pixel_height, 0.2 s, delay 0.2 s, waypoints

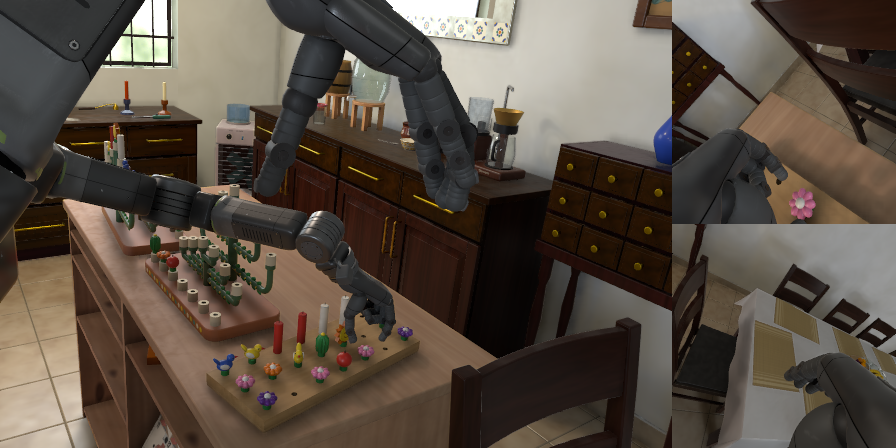R 23 103 377, 0 100 0, 98 0 17, 96, tips 15 -12 123, 21 106 124, 4 106 125, -13 107 122, -28 104 102. L 107 560 965, 0 100 0, -97 0 -26, 26, tips 15 -18 124, 15 -76 125, 6 -44 74, -10 -41 66, -21 -39 60. Base. Camera 637, 3 34 94, 100 -8 0

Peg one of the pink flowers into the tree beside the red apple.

R357181534500500500500 L366347050500501500499t500498500i500503500m500500500r500500500l500500500 B500500500
